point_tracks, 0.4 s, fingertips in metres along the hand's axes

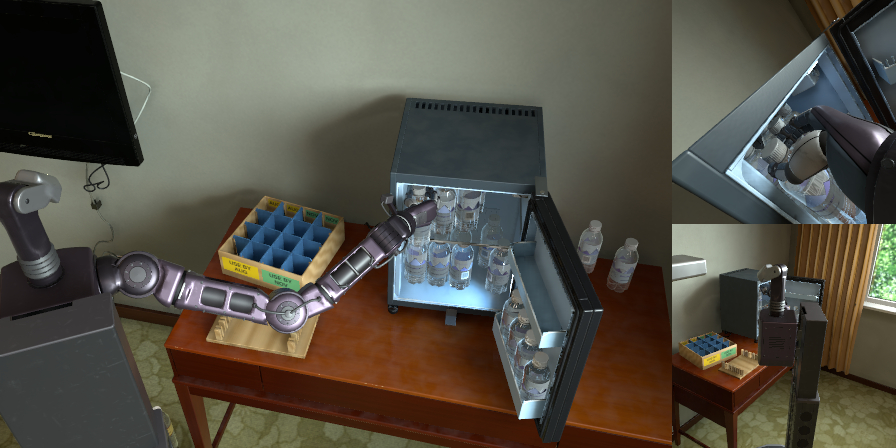R 201 -75 1621, -1 -54 84, 100 -3 -1, 24, tips 11 19 104, 20 57 105, 6 54 104, -8 33 50, -18 33 45. Base. Camera 1425, -3 -75 -66
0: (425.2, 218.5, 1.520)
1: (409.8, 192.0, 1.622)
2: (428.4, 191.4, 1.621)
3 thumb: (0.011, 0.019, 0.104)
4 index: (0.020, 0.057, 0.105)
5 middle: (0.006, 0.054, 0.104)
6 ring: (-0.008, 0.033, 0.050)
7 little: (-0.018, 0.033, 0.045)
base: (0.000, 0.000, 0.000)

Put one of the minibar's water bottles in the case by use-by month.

0: (421.6, 239.1, 1.466)
1: (408.8, 211.0, 1.568)
2: (421.4, 210.5, 1.568)
3 thumb: (0.015, 0.036, 0.099)
4 index: (0.019, 0.049, 0.103)
5 middle: (0.005, 0.046, 0.101)
6 ring: (-0.008, 0.034, 0.048)
7 little: (-0.018, 0.034, 0.043)
